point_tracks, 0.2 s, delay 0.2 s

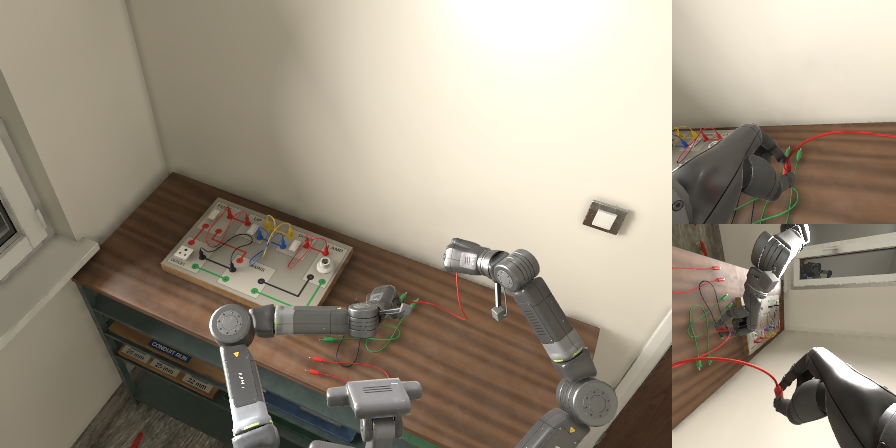R 293 84 1501, 11 -7 99, -99 -12 10, 1, tips 13 35 124, 16 58 126, 7 45 64, -10 43 58, -22 41 53. L 170 230 1656, 48 49 73, -2 84 -55, 1, tips 15 -35 124, 16 -58 125, 7 -45 62, -10 -43 56, -22 -42 51. Base. Camera 2364, 2 -68 -74
0: (460.9, 264.8, 1.382)
1: (461.1, 258.4, 1.500)
2: (452.1, 257.2, 1.502)
3: (0.013, 0.035, 0.124)
4: (0.016, 0.058, 0.126)
5: (0.007, 0.045, 0.064)
6: (-0.010, 0.043, 0.058)
7: (-0.022, 0.041, 0.053)
10: (379.9, 291.3, 1.568)
11: (399.1, 313.3, 1.650)
12: (398.8, 306.1, 1.661)
13: (0.015, -0.035, 0.124)
14: (0.016, -0.058, 0.125)
15: (0.007, -0.045, 0.062)
16: (-0.010, -0.043, 0.056)
17: (-0.022, -0.042, 0.051)
base: (0.000, 0.000, 0.000)

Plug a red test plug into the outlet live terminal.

0: (451.6, 257.1, 1.410)
1: (459.0, 262.6, 1.522)
2: (451.1, 259.9, 1.528)
3: (0.014, 0.042, 0.122)
4: (0.017, 0.050, 0.123)
5: (0.007, 0.045, 0.065)
6: (-0.010, 0.043, 0.057)
7: (-0.021, 0.041, 0.053)
10: (371.3, 282.4, 1.543)
11: (392.2, 303.9, 1.626)
12: (391.2, 297.1, 1.638)
13: (0.017, -0.049, 0.119)
14: (0.018, -0.044, 0.120)
